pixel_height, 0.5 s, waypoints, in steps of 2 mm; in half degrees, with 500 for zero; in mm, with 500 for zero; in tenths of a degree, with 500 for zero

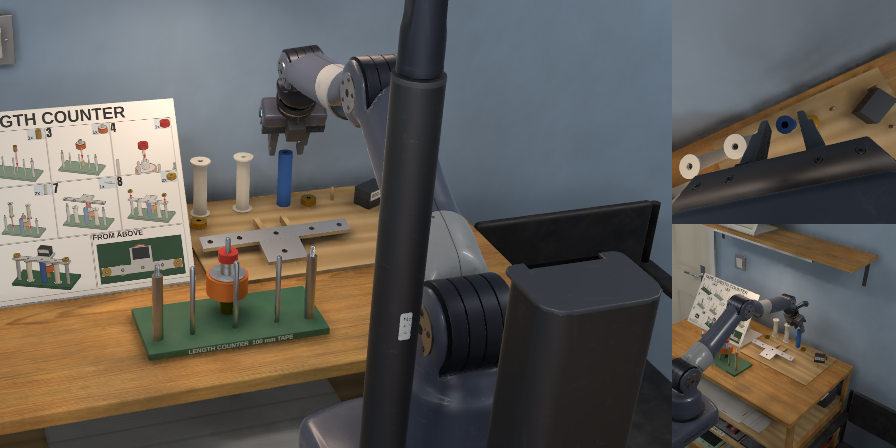R -41 820 1870, -11 86 50, 98 0 22, 40. Base. Camera 1805, 3 46 89, 100 -6 0

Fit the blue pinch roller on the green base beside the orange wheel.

R284157482500500500500 B500500500
